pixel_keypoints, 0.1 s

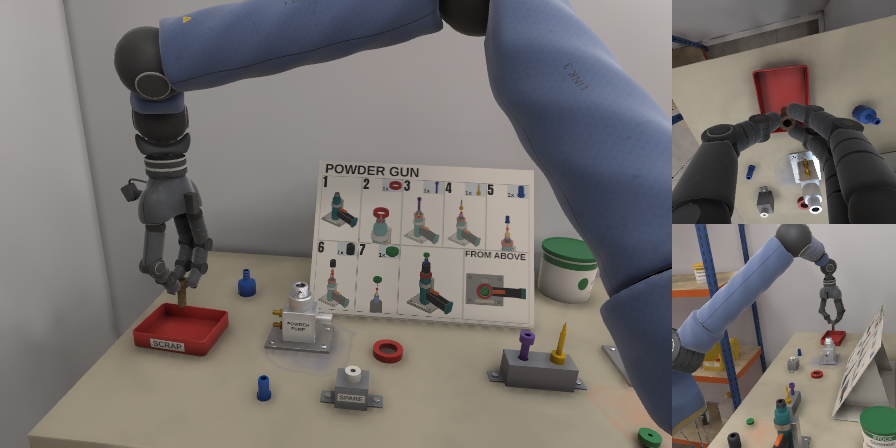R -261 90 767, -2 94 35, 36 -32 87, 7, tips 0 -15 175, 15 13 177, -15 16 178. Base. Camera 468, 3 -94 -35

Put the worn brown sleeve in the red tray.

R336490505338594509347587501t500522489i500485493m500479490 B500500500
